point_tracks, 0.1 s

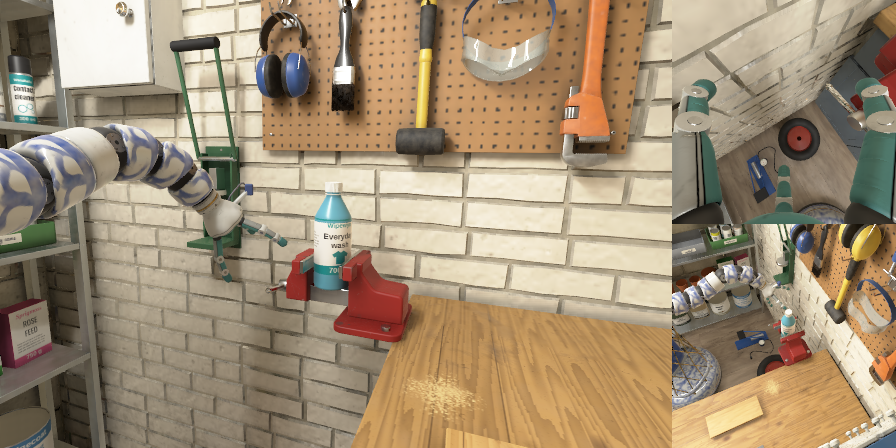R -197 61 858, 49 67 56, 24 51 -82, 142, tips 0 -86 144, 78 44 143, -75 43 144. Camera 1171, 2 -99 -17
0: (219.0, 214.4, 0.791)
1: (250.9, 230.7, 0.925)
2: (254.6, 269.9, 0.792)
3: (0.000, -0.086, 0.144)
4: (0.078, 0.044, 0.143)
5: (-0.075, 0.043, 0.144)

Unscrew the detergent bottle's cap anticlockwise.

0: (221.6, 183.5, 0.770)
1: (256.5, 207.5, 0.899)
2: (258.8, 239.0, 0.760)
3: (0.000, -0.078, 0.147)
4: (0.067, 0.038, 0.146)
5: (-0.065, 0.037, 0.147)
